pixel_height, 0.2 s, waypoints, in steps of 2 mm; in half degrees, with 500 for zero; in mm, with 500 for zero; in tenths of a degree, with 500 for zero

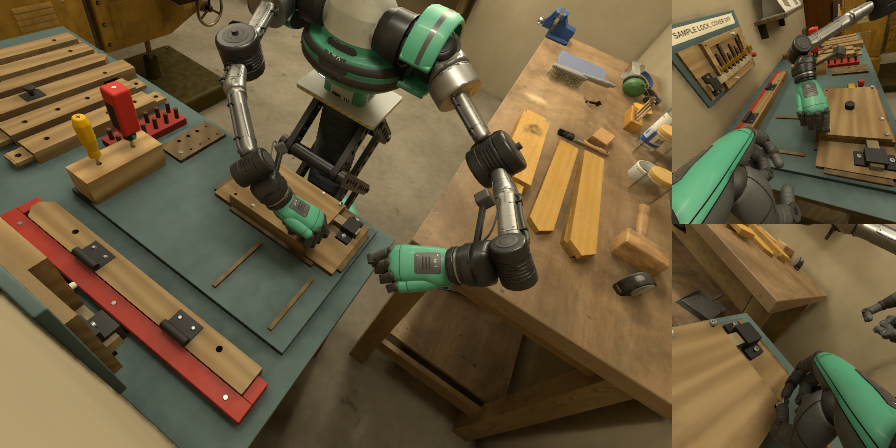R 69 640 462, 11 99 -2, 97 -11 -23, 1, tips 18 34 106, 19 56 108, 7 43 69, -10 41 62, -21 40 56. L 216 526 341, -4 93 36, 100 3 3, 12, tips 18 -28 107, 18 -66 108, 7 -44 74, -10 -40 66, -21 -39 59. Base. Camera 1515, 16 77 62, 98 -21 0

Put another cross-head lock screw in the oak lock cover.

R305239437500500500499t500502500i501498499m500500500r500500500l500500500 L389266495500500500501t500500501i500501501m500500500r500500500l500500499 B500500500
